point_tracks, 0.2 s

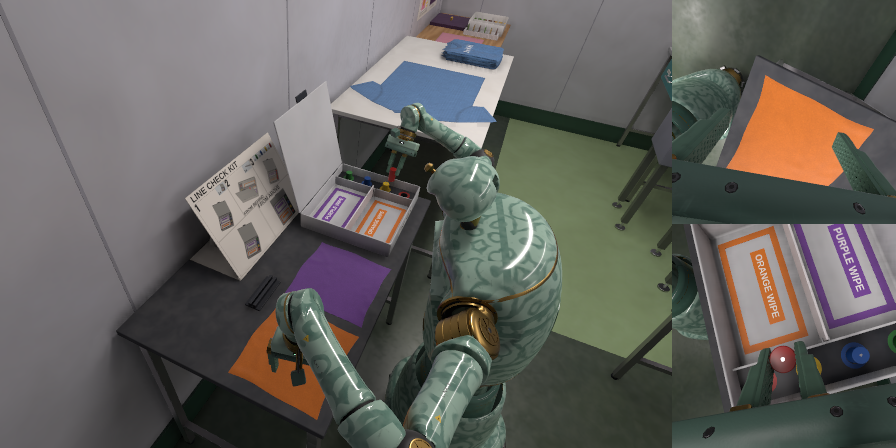R 211 -195 1487, -31 92 25, -87 -38 32, 23. L -72 315 859, -4 75 66, -97 -18 14, 110. Base. Camera 1765, 6 -75 -66
0: (403.6, 138.5, 1.457)
1: (397.6, 172.1, 1.480)
2: (386.8, 168.1, 1.494)
10: (300.3, 339.1, 0.780)
11: (272.0, 364.0, 0.868)
12: (330.9, 377.9, 0.850)
base: (0.000, 0.000, 0.000)

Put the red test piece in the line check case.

0: (414.1, 141.4, 1.470)
1: (406.5, 174.0, 1.496)
2: (401.3, 172.3, 1.501)
10: (300.3, 339.1, 0.780)
11: (272.1, 364.0, 0.868)
12: (330.9, 377.9, 0.850)
